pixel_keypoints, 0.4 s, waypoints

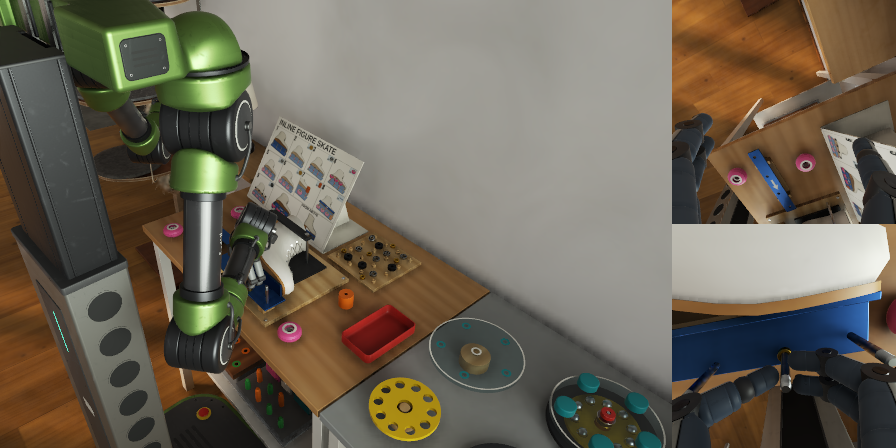R -227 148 1353, -3 83 56, 58 47 -67, 9, tips 0 -13 129, 12 12 131, -12 14 131. L -432 -334 1750, -2 83 56, 98 -8 16, 126, tips 0 75 145, 12 -74 147, -12 -74 147. Base. Camera 960, 3 -83 -56

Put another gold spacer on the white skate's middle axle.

R421490463420544467427555463t500496501i500504500m500502500 L367299500 B500500500
